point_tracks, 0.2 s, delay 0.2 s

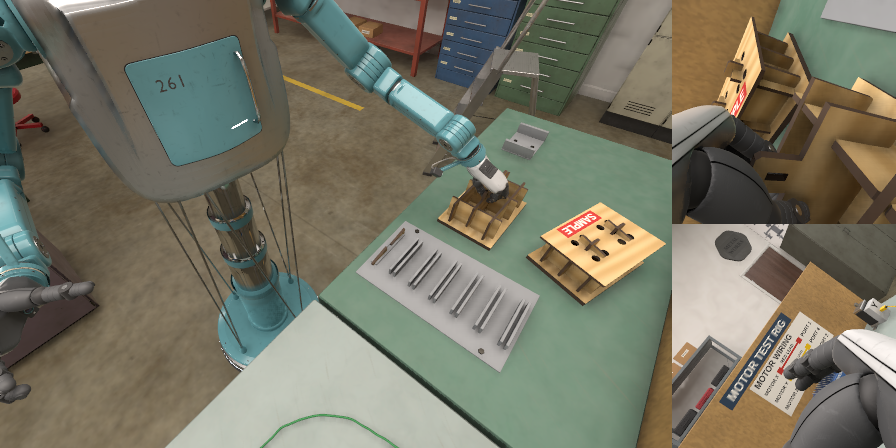R -333 127 381, 96 2 -27, -19 76 -62, 96, tips 15 -12 123, 21 106 124, 4 106 125. L 412 -75 891, 33 37 87, -72 -49 49, 2, tips 15 -38 124, 21 -54 125, 4 -55 125. Base. Camera 1587, -2 -67 -74
0: (-21.1, 321.1, 0.413)
1: (82.0, 287.8, 0.417)
2: (8.2, 385.2, 0.345)
3: (0.015, -0.012, 0.123)
4: (0.021, 0.106, 0.124)
5: (0.004, 0.106, 0.125)
10: (490.4, 172.8, 0.787)
11: (482.9, 193.4, 0.896)
12: (490.5, 197.1, 0.885)
13: (0.015, -0.038, 0.124)
14: (0.021, -0.054, 0.125)
15: (0.004, -0.055, 0.125)
base: (0.000, 0.000, 0.000)

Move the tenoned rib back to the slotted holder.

0: (-21.3, 321.3, 0.413)
1: (81.8, 288.0, 0.417)
2: (7.9, 385.4, 0.345)
10: (490.5, 171.2, 0.782)
11: (483.7, 192.3, 0.891)
12: (490.8, 195.6, 0.881)
13: (0.016, -0.047, 0.121)
14: (0.021, -0.048, 0.123)
15: (0.004, -0.054, 0.124)
